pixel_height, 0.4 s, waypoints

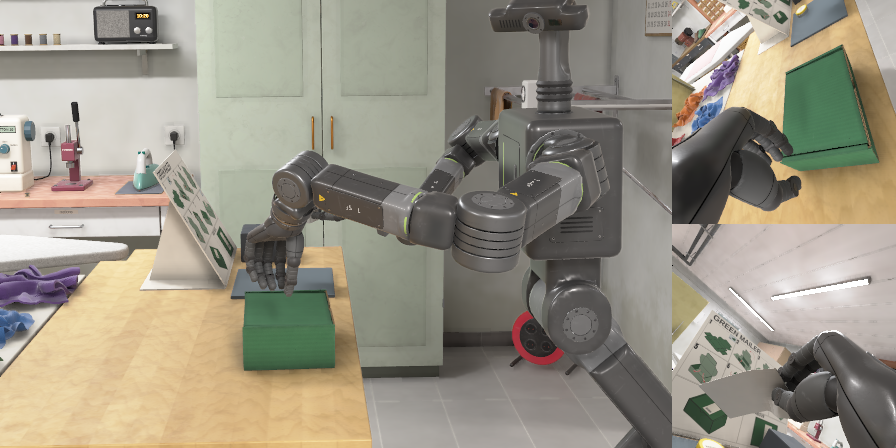R -51 418 2361, -87 39 31, -37 -92 14, 0, tips 15 41 124, 21 53 125, 4 52 125, -12 46 121, -28 49 109. L -91 423 1708, -2 100 4, 44 4 -90, 26, tips 15 -27 124, 21 -67 126, 4 -68 126, -12 -68 122, -27 -70 109. Base. Camera 581, 0 19 98, 100 1 0

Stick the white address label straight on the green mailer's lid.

R312222162496499504500t502511496i499492497m500496498r500500500l500500500 L282284157500500500501t500500500i500500500r500500500l500500500 B500500500
